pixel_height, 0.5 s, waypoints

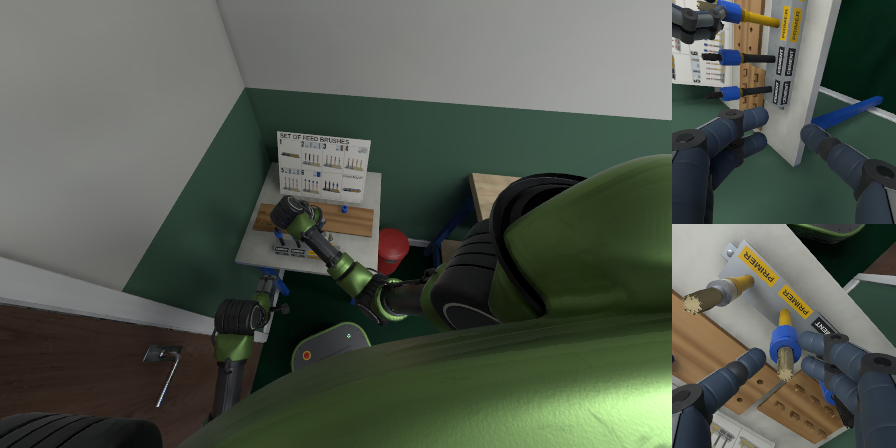R -87 755 394, -2 100 1, -76 0 -65, 27, tips 0 -23 145, 12 20 146, -12 21 147. L -207 731 192, 5 66 75, -4 75 -66, 26, tips 0 22 145, 12 -21 147, -12 -21 147. Base. Head -22 60. Camera 924, 0 87 50, 100 0 0

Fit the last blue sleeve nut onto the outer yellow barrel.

R323214201510487501504t500498500i500503500m500502500 L271285193500500500501t500500500i500500500m500500500 B500500500 E501499
